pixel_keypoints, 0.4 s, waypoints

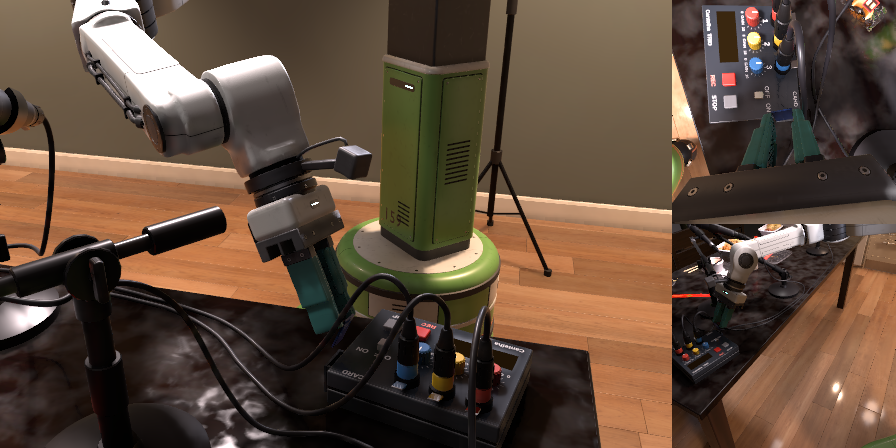R -4 88 643, 36 93 5, -39 20 -90, 23. Camera 436, 0 -91 -42

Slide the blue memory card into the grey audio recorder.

R450467493498632477490641508
